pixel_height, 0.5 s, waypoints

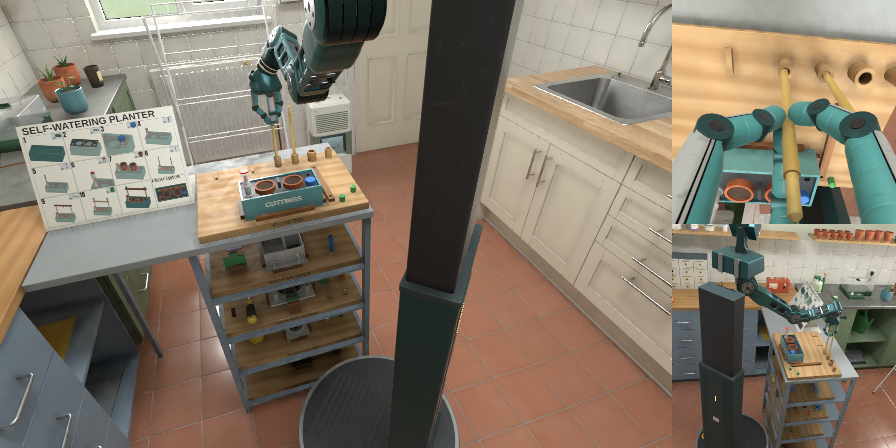R -229 470 1175, 0 100 0, 99 0 -14, 4, tips 0 -8 151, 11 7 152, -9 5 152. Base. Camera 661, -3 61 79, 100 4 0

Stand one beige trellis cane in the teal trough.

R242128241500531500496t500511494i485492491m514492491 B500500500
